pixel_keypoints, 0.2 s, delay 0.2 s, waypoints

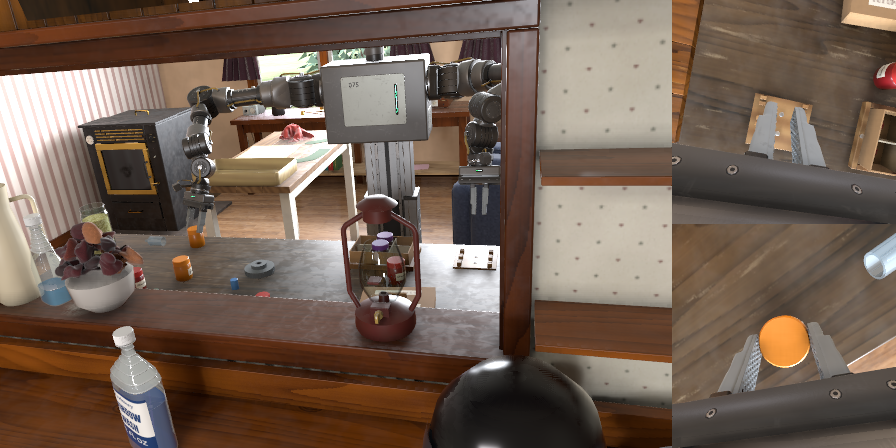R -487 14 1958, -16 99 6, -77 -16 62, 48. L 394 -38 1566, -4 100 -5, -95 -2 31, 16. Camera 753, -10 -92 -37

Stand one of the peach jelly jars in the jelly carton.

R363427486363481488353478484 L642414500
